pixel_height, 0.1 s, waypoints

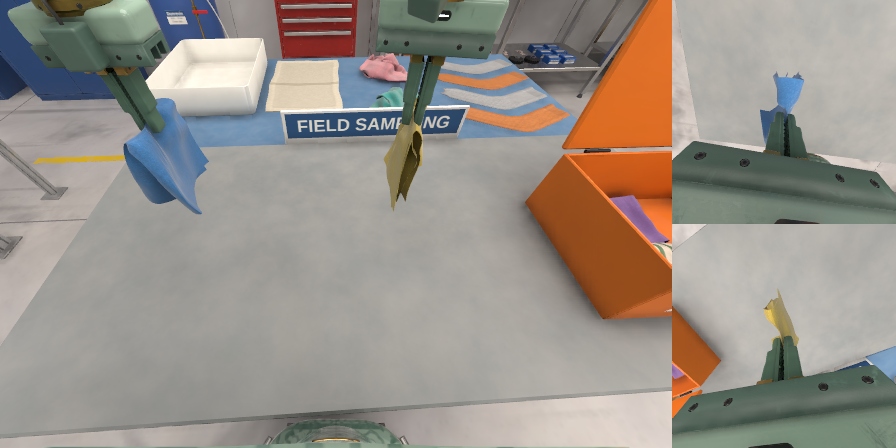R 99 177 322, 0 100 0, -99 0 17, 3. L -244 187 320, 1 100 0, 100 -1 0, 3. Base. Head 0 52. Camera 467, 0 78 62, 100 0 0

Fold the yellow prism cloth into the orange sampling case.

R413112291500499500499 L148120281500500501502 B499382500 E502500
